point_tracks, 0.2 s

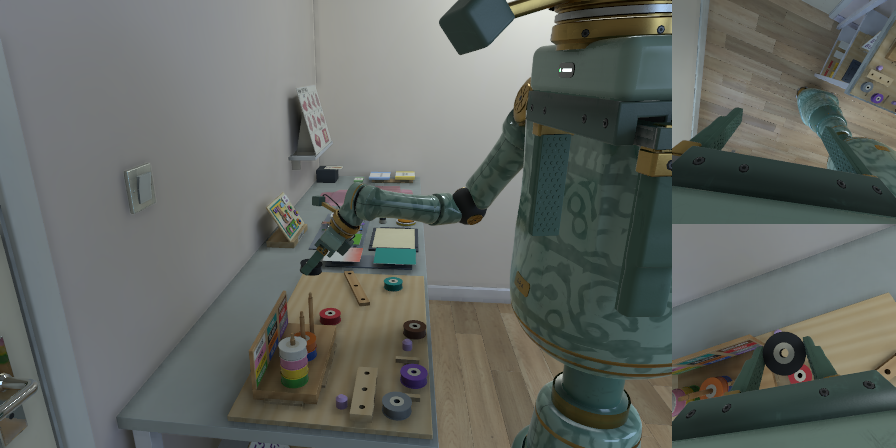R -60 97 1132, -58 71 40, 26 -30 92, 52. L 155 15 293, 3 95 31, 1 -31 95, 110. Base. Camera 611, -3 -95 -31
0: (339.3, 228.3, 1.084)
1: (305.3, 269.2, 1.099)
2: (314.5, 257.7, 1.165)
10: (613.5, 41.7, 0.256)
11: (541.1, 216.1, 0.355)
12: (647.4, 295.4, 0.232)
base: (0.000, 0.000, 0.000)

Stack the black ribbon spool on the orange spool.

0: (339.9, 230.1, 1.032)
1: (304.1, 271.9, 1.049)
2: (311.7, 261.0, 1.107)
10: (613.6, 41.8, 0.255)
11: (541.1, 216.1, 0.355)
12: (647.3, 295.6, 0.232)
